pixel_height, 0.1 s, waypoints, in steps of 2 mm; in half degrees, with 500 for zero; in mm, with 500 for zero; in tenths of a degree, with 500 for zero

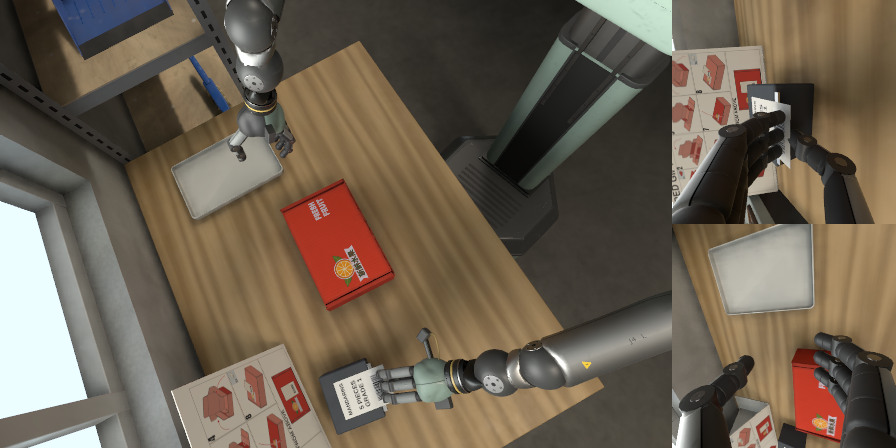R -244 723 384, -28 95 -13, 85 31 42, 69, tips 0 -44 145, 23 43 146, 0 42 147, -23 43 147. L 19 855 -107, -80 57 -16, 56 82 11, 3, tips 0 13 146, 23 -8 148, 0 -8 148, -23 -8 147. Base. Camera 1716, -10 96 28, 99 11 0

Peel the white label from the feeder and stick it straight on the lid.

R260149497500500499501t500500500i500500500m500500500r500500500 L387383432498501500497t500490495i500508497m500507497r500504498 B500500500
